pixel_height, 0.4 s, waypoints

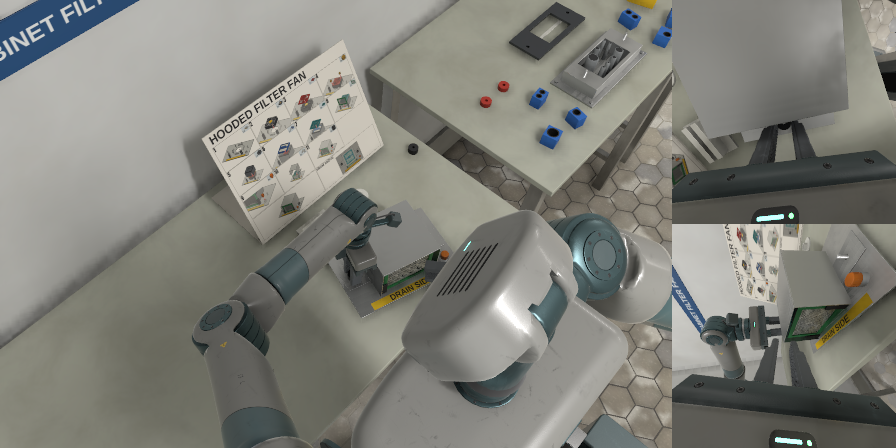R 189 1152 598, -96 19 22, 13 96 -23, 21. L 28 1246 642, 0 100 0, 40 0 -92, 23. Camera 1273, -1 85 53, 100 1 0

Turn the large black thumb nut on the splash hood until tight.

R430271121 L352273027500552500495
